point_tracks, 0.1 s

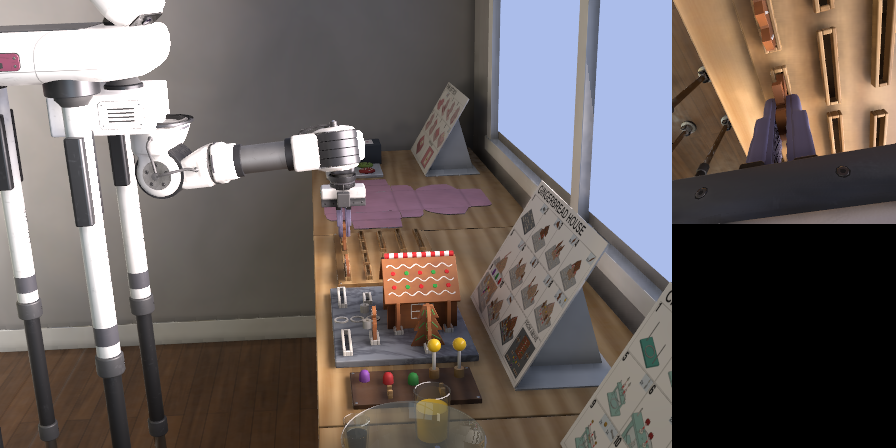R 21 19 2159, 4 95 30, 100 -5 2, 6. Base. Camera 1529, -4 -95 -30
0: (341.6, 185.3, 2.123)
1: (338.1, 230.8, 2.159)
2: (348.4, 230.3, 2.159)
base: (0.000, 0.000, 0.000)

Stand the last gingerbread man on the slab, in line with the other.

0: (341.7, 175.2, 2.097)
1: (338.8, 221.4, 2.133)
2: (348.3, 221.0, 2.134)
